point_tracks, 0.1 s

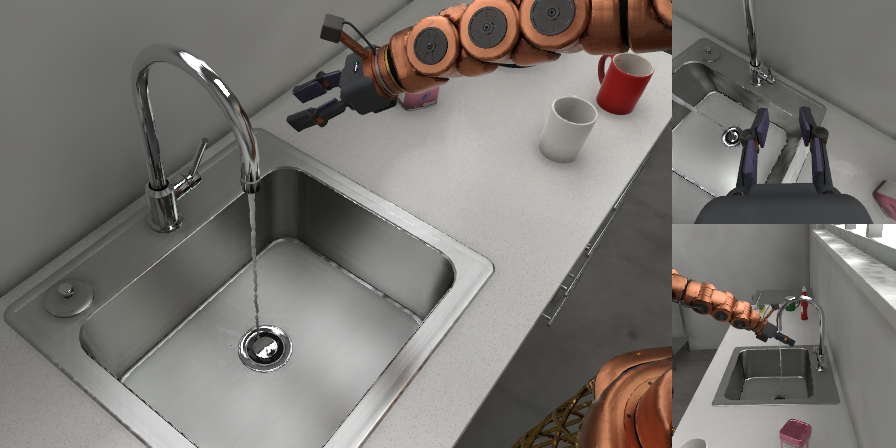R -46 -163 919, -80 22 57, 13 -85 51, 40. Camera 1715, 6 -66 -75
0: (373.4, 76.2, 0.851)
1: (298.5, 122.3, 0.904)
2: (305.1, 89.6, 0.934)

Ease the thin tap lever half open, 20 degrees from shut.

done
